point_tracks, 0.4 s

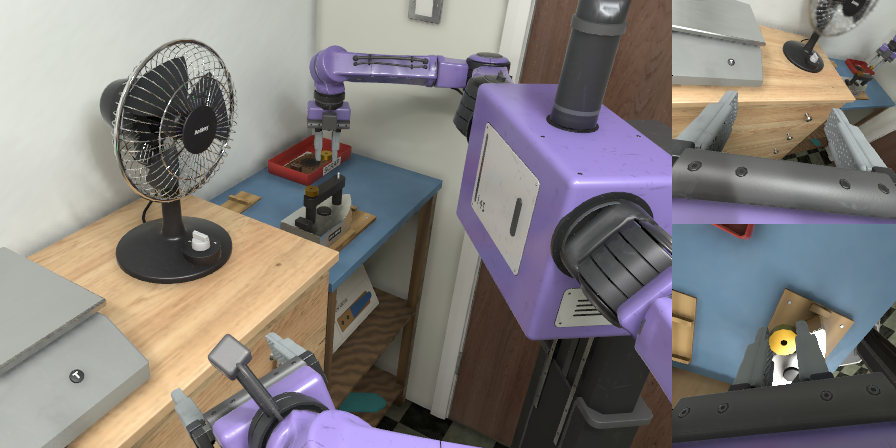R -23 -164 1483, -6 85 52, 100 1 9, 27. L -101 149 619, -48 -14 86, 81 -44 38, 94. Base. Camera 775, 5 -85 -52
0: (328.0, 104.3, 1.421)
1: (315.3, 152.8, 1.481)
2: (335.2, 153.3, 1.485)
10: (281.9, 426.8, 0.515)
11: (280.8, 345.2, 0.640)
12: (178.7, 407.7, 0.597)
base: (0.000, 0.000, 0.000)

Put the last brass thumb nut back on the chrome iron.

0: (335.3, 97.4, 1.381)
1: (329.5, 149.1, 1.436)
2: (335.0, 146.5, 1.450)
10: (281.7, 426.8, 0.515)
11: (280.7, 345.2, 0.640)
12: (178.5, 407.7, 0.597)
